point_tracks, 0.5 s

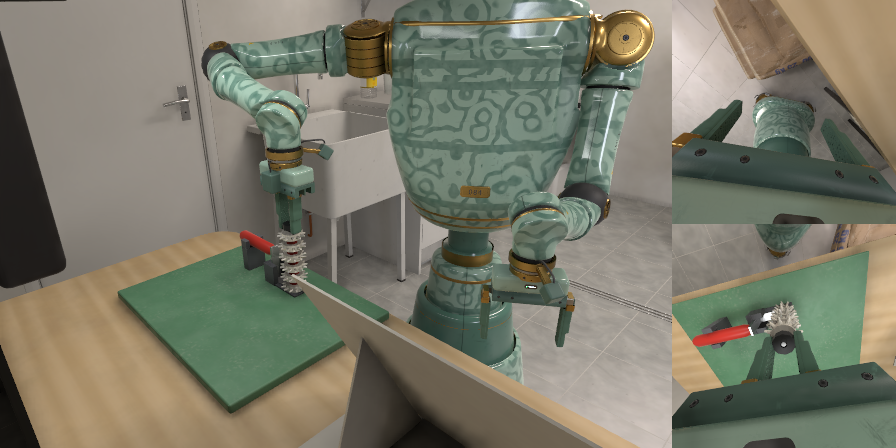R -90 1 945, 3 92 39, 67 28 -69, 27. L 314 187 822, 4 92 40, -97 -6 22, 110. Camera 538, -4 -92 -40
0: (284.4, 163.8, 0.897)
1: (281.7, 220.0, 0.961)
2: (296.3, 226.7, 0.928)
10: (529.0, 270.9, 0.775)
11: (480.5, 328.8, 0.837)
12: (561.6, 337.2, 0.808)

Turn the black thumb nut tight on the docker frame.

0: (284.3, 164.0, 0.899)
1: (292.6, 217.7, 0.972)
2: (284.5, 229.6, 0.919)
10: (528.9, 270.8, 0.775)
11: (480.4, 328.8, 0.837)
12: (561.5, 337.2, 0.808)
